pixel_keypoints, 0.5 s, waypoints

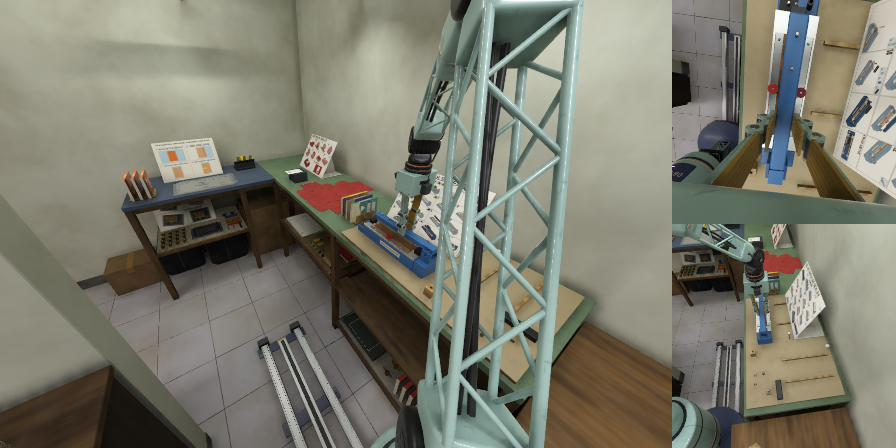R 283 15 912, 0 85 53, 85 -28 44, 31. Base. Camera 648, 0 -85 -53

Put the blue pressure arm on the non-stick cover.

R573470510564511512571507506 B500500500
